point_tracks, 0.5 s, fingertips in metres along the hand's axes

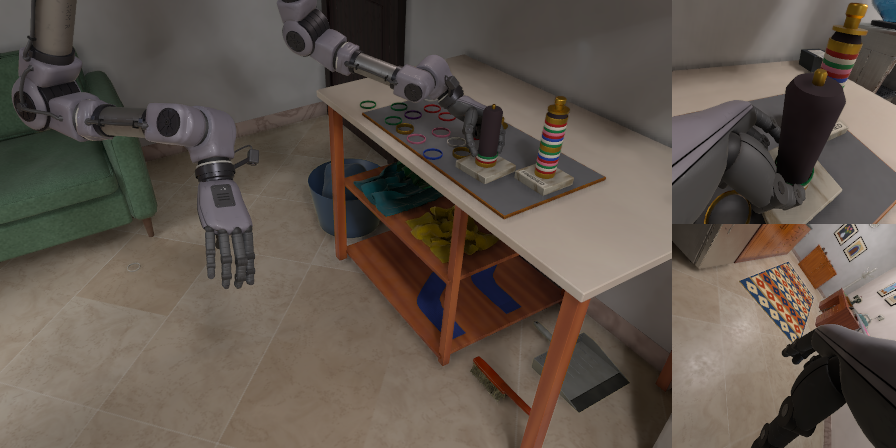R -179 62 934, -16 87 46, 49 47 -73, 96, tips 15 -12 123, 26 105 124, 5 106 125, -16 106 122, -40 102 103. L 356 -176 1293, 15 99 -5, -96 13 -24, 28, tips 15 -16 125, 23 -75 126, 5 -44 66, -12 -42 58, -28 -39 53. Base. Camera 1363, -4 -80 -59
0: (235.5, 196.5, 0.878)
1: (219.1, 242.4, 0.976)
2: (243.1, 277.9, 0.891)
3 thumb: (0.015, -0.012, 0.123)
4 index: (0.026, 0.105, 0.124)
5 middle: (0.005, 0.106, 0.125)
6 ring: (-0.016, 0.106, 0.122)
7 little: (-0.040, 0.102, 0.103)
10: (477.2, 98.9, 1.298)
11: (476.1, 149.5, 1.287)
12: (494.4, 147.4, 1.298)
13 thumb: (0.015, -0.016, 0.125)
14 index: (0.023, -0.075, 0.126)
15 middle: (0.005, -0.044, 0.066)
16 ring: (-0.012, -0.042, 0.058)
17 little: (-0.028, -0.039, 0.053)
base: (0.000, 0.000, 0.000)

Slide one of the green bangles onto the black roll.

0: (235.4, 196.5, 0.878)
1: (218.9, 242.4, 0.976)
2: (242.9, 277.9, 0.891)
10: (467.5, 91.0, 1.327)
11: (465.8, 140.9, 1.319)
12: (484.3, 138.6, 1.331)
13 thumb: (0.015, -0.015, 0.125)
14 index: (0.023, -0.076, 0.126)
17 little: (-0.027, -0.039, 0.053)
